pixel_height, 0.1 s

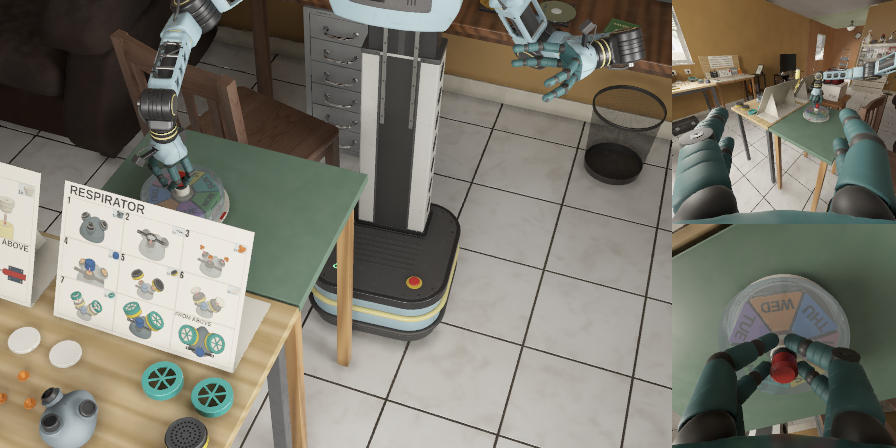R -379 1349 1468, 0 100 0, -75 0 66, 4, tips 19 -12 128, 19 8 126, -19 21 131, -19 -21 131. L 405 1055 1475, -94 7 -33, -33 2 94, 112, tips 19 66 131, 19 -66 131, -19 -66 131, -19 66 131. Base. Camera 1451, 0 71 70, 100 0 0

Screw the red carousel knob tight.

R170177101500563500499t500500500i500499500m500485495r500515495 L532071396 B500500500
